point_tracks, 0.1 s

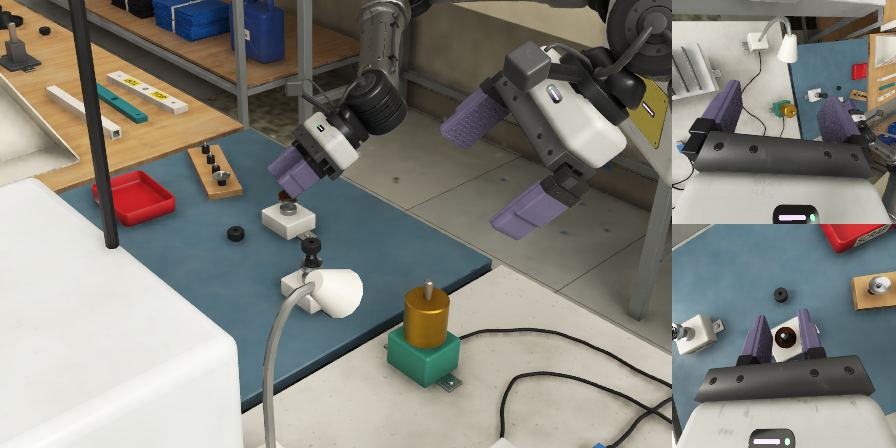R -74 -67 1274, -77 64 3, -38 -49 79, 34. L 126 -41 718, -69 60 41, -31 -76 58, 94. Base. Camera 1490, 1 -85 -52
0: (347.0, 125.3, 1.271)
1: (290.9, 186.1, 1.253)
2: (278.8, 169.8, 1.295)
10: (604.0, 77.4, 0.669)
11: (458.9, 126.1, 0.750)
12: (515.7, 225.3, 0.685)
base: (0.000, 0.000, 0.000)

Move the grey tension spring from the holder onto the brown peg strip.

0: (347.0, 125.3, 1.271)
1: (290.6, 185.6, 1.254)
2: (279.1, 170.2, 1.294)
